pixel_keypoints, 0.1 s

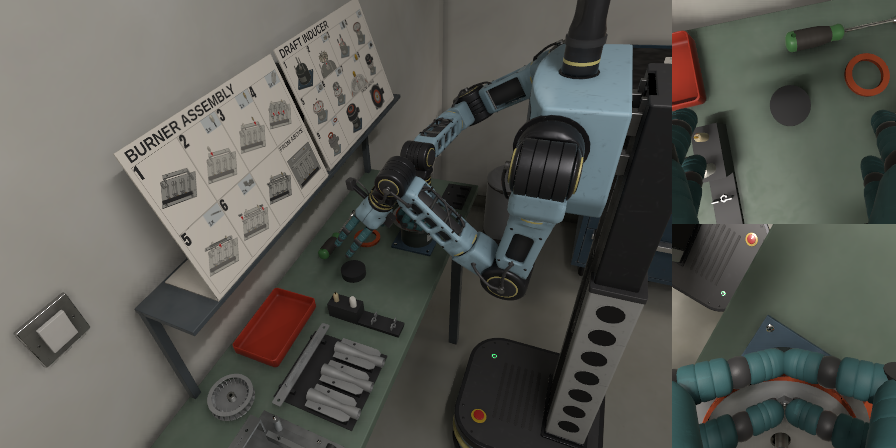R 230 13 1213, 14 82 56, -98 18 -1, 0, tips 19 -5 108, 19 6 108, -19 9 110, -19 -8 109. L 62 19 1082, -26 51 82, 65 -54 54, 112, tips 19 66 131, 19 -66 131, -19 -66 131, -19 66 132. Base. Camera 876, -13 -78 -62

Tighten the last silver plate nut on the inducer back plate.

R580449503582507499576504507t500504497i500493495m500491493r500508494 L541470500541489500507534500t500500500i500500500m500500500r500500500 B500500500
